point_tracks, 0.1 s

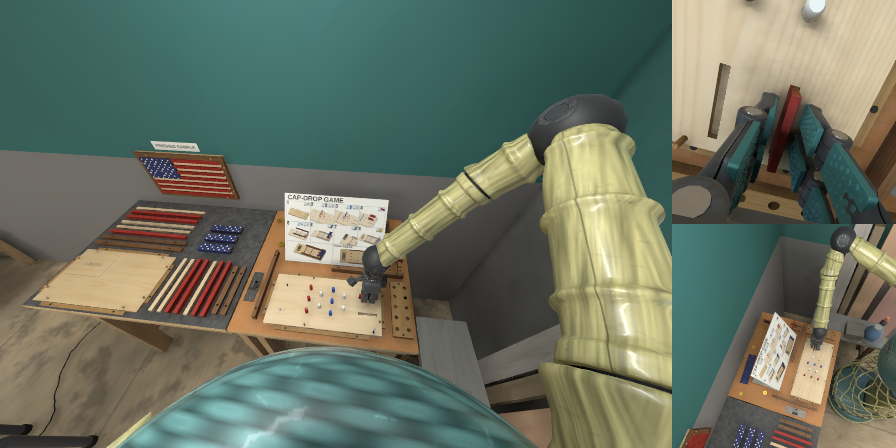R 121 267 839, 0 70 72, 10 -71 69, 22. Base. Camera 1684, 0 -69 -72
0: (371.0, 277.6, 0.753)
1: (367.1, 299.7, 0.824)
2: (367.2, 289.2, 0.854)
base: (0.000, 0.000, 0.000)

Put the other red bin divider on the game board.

0: (371.7, 274.4, 0.740)
1: (367.7, 297.1, 0.812)
2: (367.7, 286.5, 0.841)
